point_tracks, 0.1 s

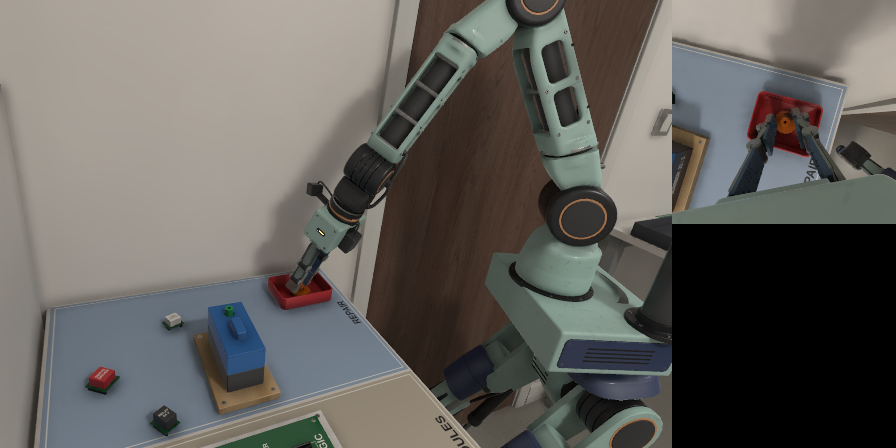R -69 109 898, -45 71 54, 52 -28 80, 29. Camera 504, 11 -91 -40
0: (326.6, 235.7, 0.833)
1: (293.0, 282.3, 0.878)
2: (307.4, 272.9, 0.917)

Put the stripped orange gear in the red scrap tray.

0: (329.6, 220.9, 0.818)
1: (295.2, 269.0, 0.864)
2: (309.7, 260.1, 0.903)
